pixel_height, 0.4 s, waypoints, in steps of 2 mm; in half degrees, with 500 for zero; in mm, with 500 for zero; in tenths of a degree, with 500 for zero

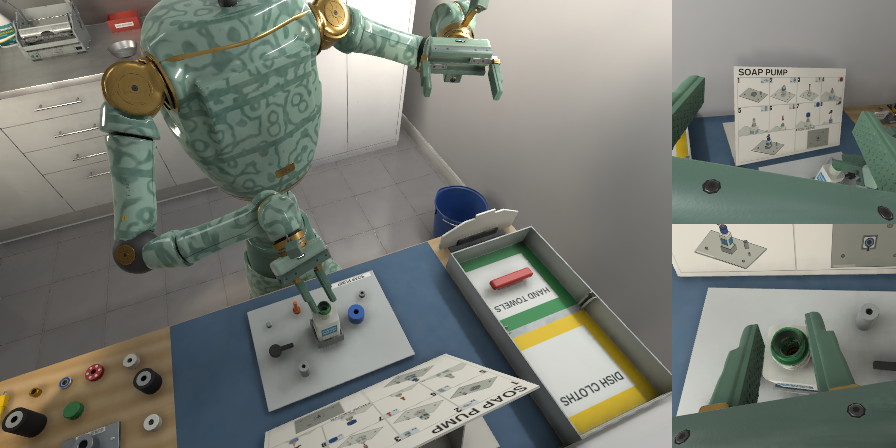R -50 659 342, 44 66 -61, -81 0 -59, 32. L 212 335 581, -9 15 -98, -100 -4 9, 110. Base. Camera 1670, -3 77 64, 100 3 0

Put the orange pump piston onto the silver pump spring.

R291291477504478503500
